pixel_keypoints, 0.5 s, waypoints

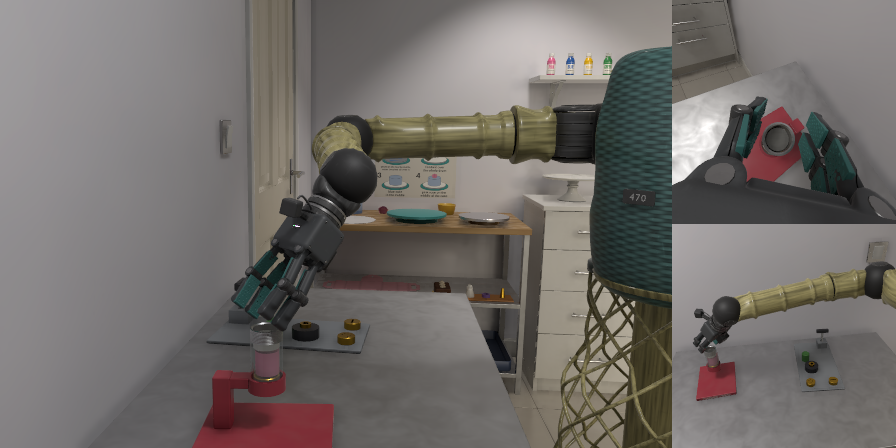R -101 114 843, -52 80 -30, -65 -14 75, 54. Camera 448, 1 -99 -16

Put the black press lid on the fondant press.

R461489548460604557415593531
